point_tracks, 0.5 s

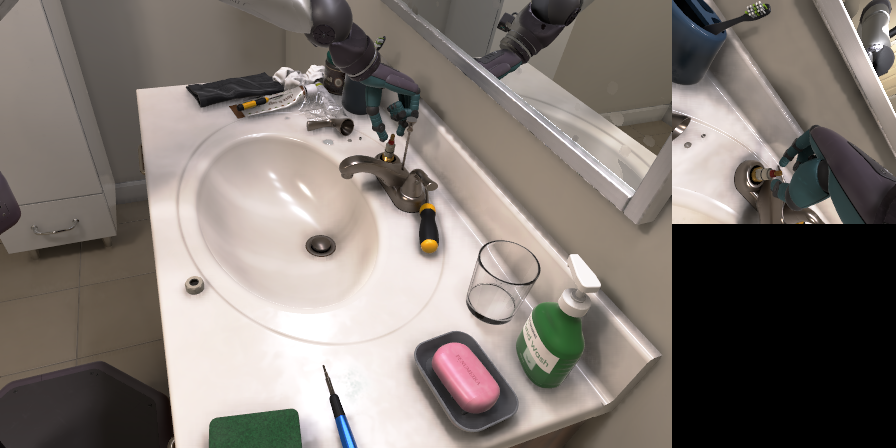R 101 -166 881, 10 85 51, 88 -32 35, 10, tips 15 29 124, 15 64 125, 6 44 74, -10 41 66, -21 39 60. Camera 1390, 6 -74 -67
0: (388.0, 62.0, 0.820)
1: (384.1, 132.4, 0.876)
2: (398.1, 128.2, 0.887)
3: (0.015, 0.029, 0.124)
4: (0.015, 0.064, 0.125)
5: (0.006, 0.044, 0.074)
6: (-0.010, 0.041, 0.066)
7: (-0.021, 0.039, 0.060)

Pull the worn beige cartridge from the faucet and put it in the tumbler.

0: (390.3, 65.3, 0.822)
1: (386.2, 135.3, 0.879)
2: (400.2, 131.1, 0.889)
